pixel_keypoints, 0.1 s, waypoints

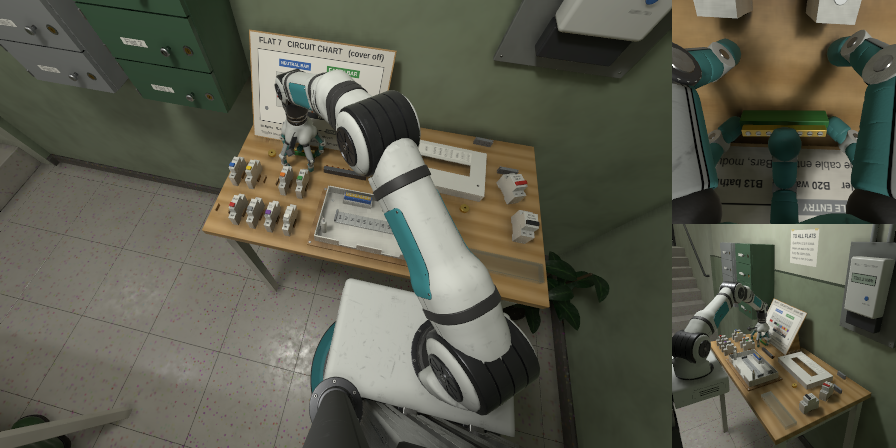R -109 -232 940, 0 44 90, -43 -81 40, 73, tips 0 -65 147, 62 -20 147, 29 37 147, 13 -17 93, -44 -16 147. Base. Camera 759, 0 -44 -90

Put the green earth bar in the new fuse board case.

R464333445473391453463365449t500500500i500500500m484487495r500500500l517510495 B500500500
